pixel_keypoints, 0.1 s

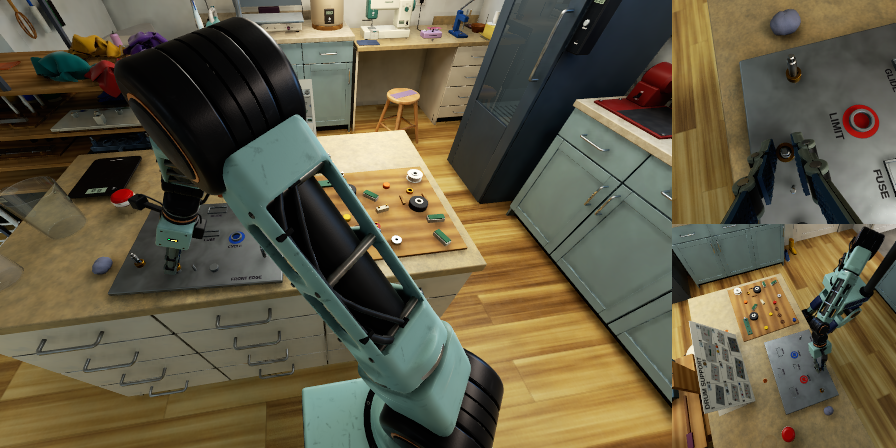R -399 94 660, -46 64 62, -13 -74 66, 21. Base. Camera 611, 0 -67 -74

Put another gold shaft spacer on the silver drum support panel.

R343512506336566510340550502
